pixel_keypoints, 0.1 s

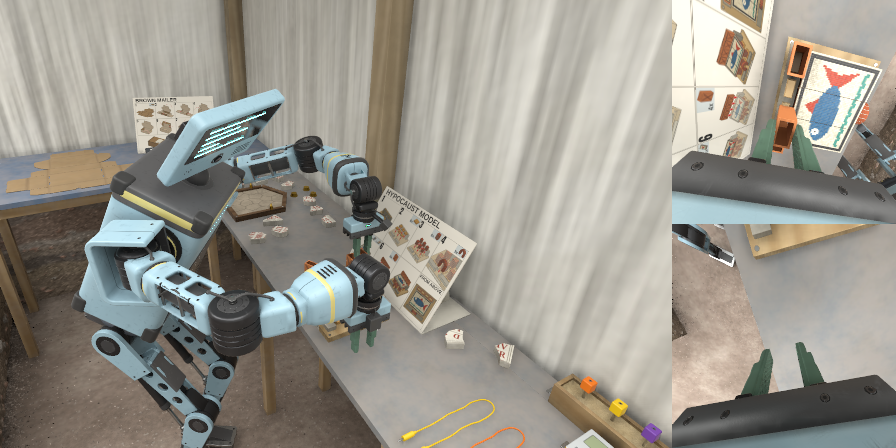R 65 292 1100, -4 88 48, 87 -21 45, 33. L 77 87 1351, -3 88 48, -87 22 -45, 23. Base. Camera 1738, 4 -88 -48

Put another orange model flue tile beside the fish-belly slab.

R529619500 L526501510519554511528550508 B500500500
